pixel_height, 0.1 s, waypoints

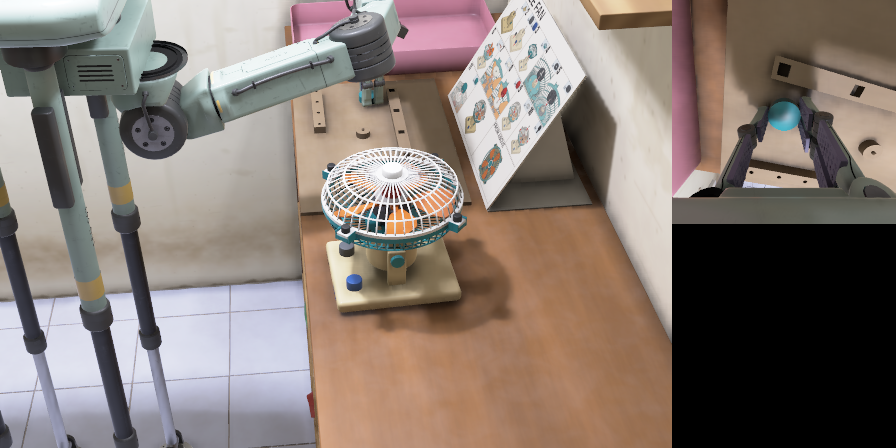R 36 1054 1901, 0 100 0, 32 0 -95, 38. Base. Camera 1084, -2 59 81, 100 3 0

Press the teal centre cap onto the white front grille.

R368085045500499500491 B500500500
